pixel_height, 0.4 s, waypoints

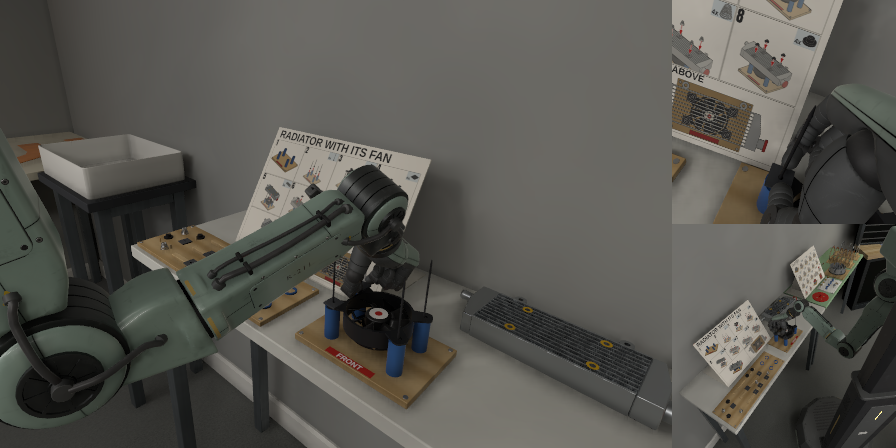R 62 385 625, -26 94 21, 70 3 71, 8, tips 23 36 129, 24 73 131, 8 53 81, -13 50 72. Base. Camera 445, 1 39 92, 100 -4 0

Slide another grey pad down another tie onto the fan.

R363287060500500500492t500502499i501497498m500500500r500500500 B500500500
